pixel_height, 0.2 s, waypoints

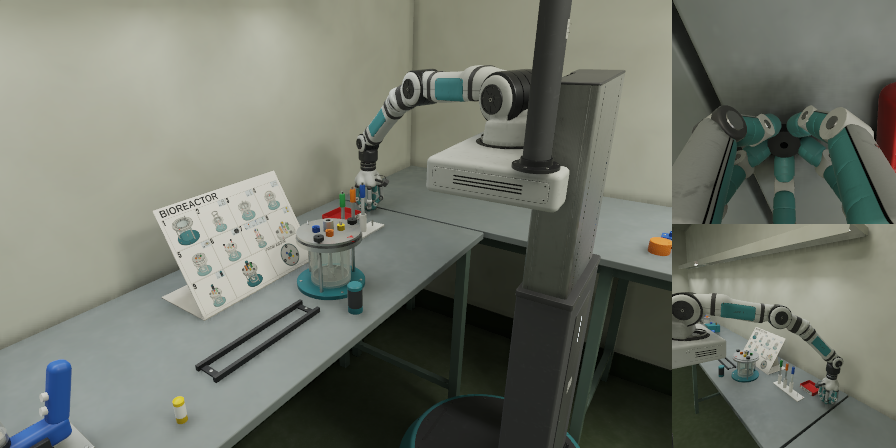R 102 655 1764, -1 100 0, -96 -1 29, 22, tips 0 -18 147, 17 -5 146, 12 15 146, -12 16 147, -18 -5 147. Base. Camera 673, -1 38 92, 100 4 0

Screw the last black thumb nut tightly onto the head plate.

R367202029500499500485t500508496i491503495m493491495r507490495l512503494 B500500500
